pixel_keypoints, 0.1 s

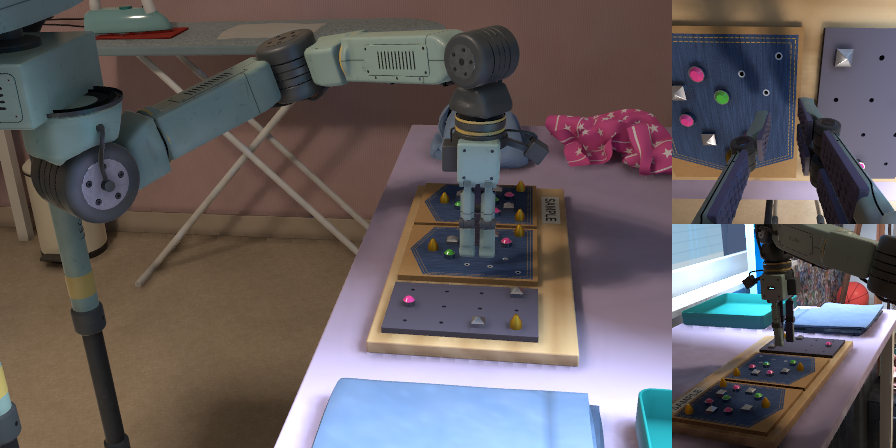R 191 19 1114, 5 91 41, -20 41 -89, 25. Camera 556, -6 -91 -40

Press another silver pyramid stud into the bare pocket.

R662409469661526470660548469
